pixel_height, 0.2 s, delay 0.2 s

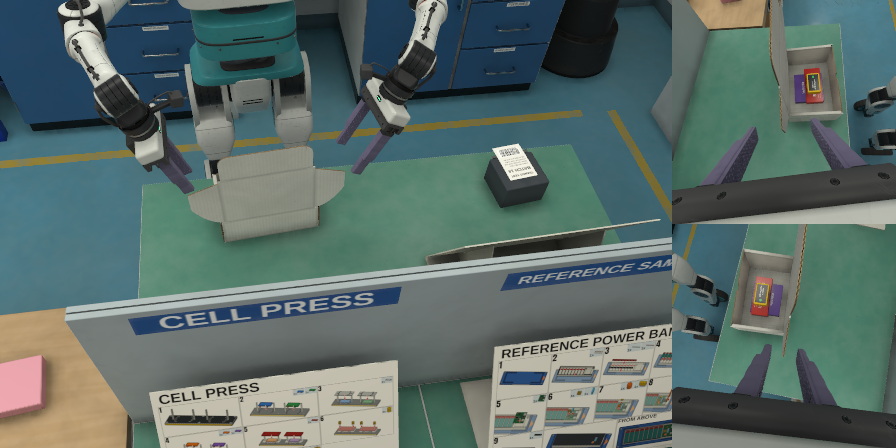R -286 1017 861, 31 95 7, 22 0 -98, 40. L 64 1026 950, -48 85 -20, -33 4 94, 86. Base. Camera 1272, 3 81 59, 100 -3 0

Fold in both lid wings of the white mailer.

R185180250499499501500 L353164213504513502500 B500500500
